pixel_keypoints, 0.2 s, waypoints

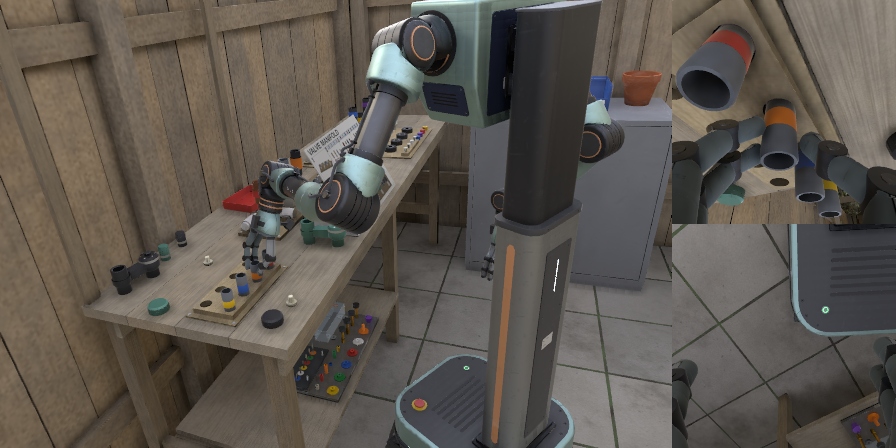R 527 133 1540, 8 90 44, -77 33 -54, 126, tips 0 -75 146, 12 74 147, -12 74 147. L -200 107 1220, -25 95 18, 62 30 -72, 25, tips 0 21 145, 12 -22 147, -12 -21 147. Base. Camera 1451, -8 -90 -43

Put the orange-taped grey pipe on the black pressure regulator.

R666511501676548500649574501 L431494499423565505418559494t500495500i500505500m500505500 B500500500
